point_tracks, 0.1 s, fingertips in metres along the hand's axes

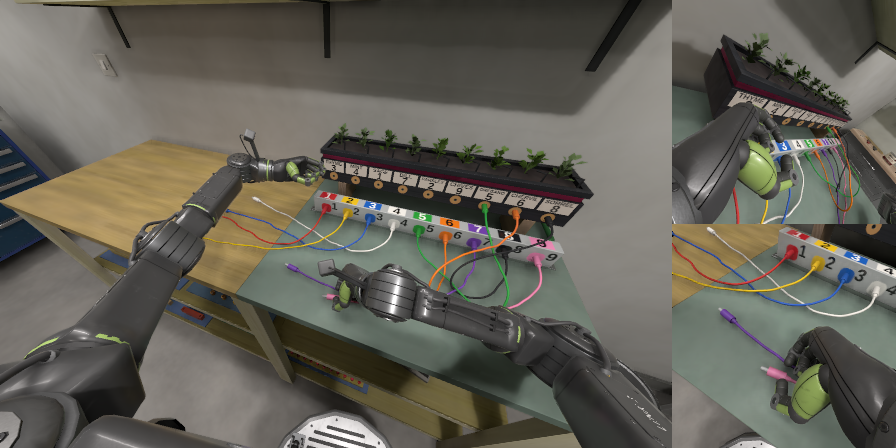R 0 172 532, -44 68 58, 15 -58 80, 9, tips 17 30 106, 18 65 108, 6 43 74, -9 40 66, -21 39 59. L -41 -126 623, 83 51 -24, -53 58 -61, 9, tips 18 -30 106, 18 -64 108, 6 -43 74, -10 -40 66, -21 -39 59. Base. Camera 504, 0 -74 -68
0: (360.5, 266.7, 0.462)
1: (333.9, 300.7, 0.520)
2: (335.7, 290.5, 0.543)
3 thumb: (0.017, 0.030, 0.106)
4 index: (0.018, 0.065, 0.108)
5 middle: (0.006, 0.043, 0.074)
6 ring: (-0.009, 0.040, 0.066)
7 little: (-0.021, 0.039, 0.059)
10: (286.7, 158.8, 0.652)
11: (317.3, 180.1, 0.614)
12: (323.2, 175.3, 0.632)
13 thumb: (0.018, -0.030, 0.106)
14 index: (0.018, -0.064, 0.108)
15 middle: (0.006, -0.043, 0.074)
16 ring: (-0.010, -0.040, 0.066)
17 little: (-0.021, -0.039, 0.059)
base: (0.000, 0.000, 0.000)

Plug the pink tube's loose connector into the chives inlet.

0: (359.5, 271.3, 0.474)
1: (333.3, 303.3, 0.534)
2: (335.6, 293.3, 0.557)
4 index: (0.017, 0.064, 0.108)
6 ring: (-0.010, 0.040, 0.065)
7 little: (-0.022, 0.039, 0.059)
10: (286.7, 158.8, 0.652)
11: (317.2, 180.1, 0.614)
12: (323.2, 175.3, 0.632)
14 index: (0.017, -0.064, 0.108)
15 middle: (0.006, -0.044, 0.074)
